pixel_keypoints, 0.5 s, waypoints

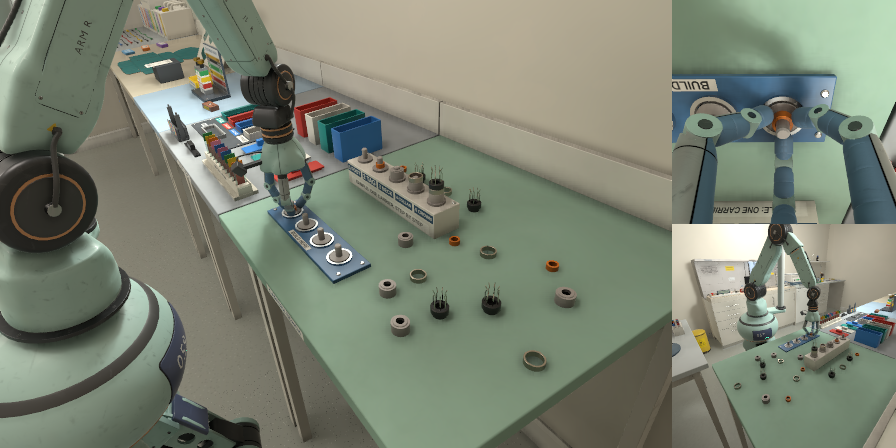R -92 -39 948, 11 83 55, 0 -55 83, 19, tips 0 -20 145, 14 8 145, -14 8 145. Base. Camera 497, -11 -83 -54

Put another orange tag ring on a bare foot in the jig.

R451358485460448482462431490t500498501i505503501m496503501
